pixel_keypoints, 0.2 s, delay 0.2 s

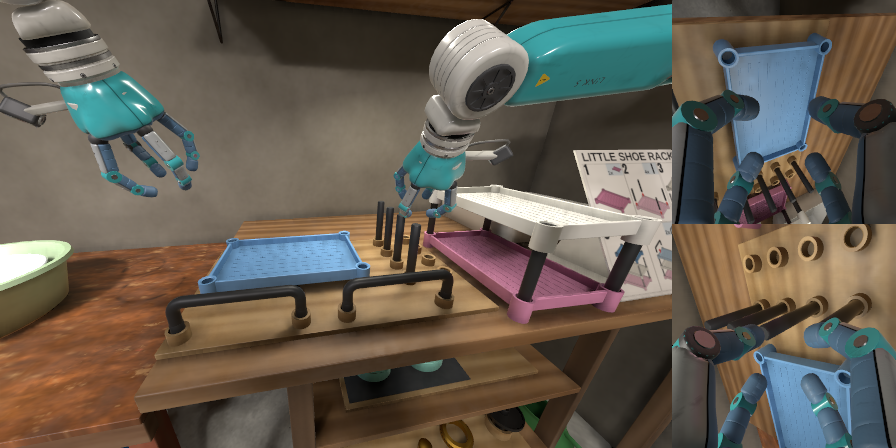R 148 -39 406, 5 54 84, -73 60 -34, 41, tips 0 -27 123, 28 0 123, 0 27 123, -27 0 123. L -242 -70 327, 9 65 75, -85 -35 40, 50, tips 0 31 123, 32 0 123, 0 -31 124, -32 0 123. Base. Head -21 20. Camera 279, 0 -94 -34

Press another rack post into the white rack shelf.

R603397505591460505569491501t500500500i500500500m500500500r500500500 L255285483318416491345435485t500500500i501500500m500500500r500500499 B502500499 E500500
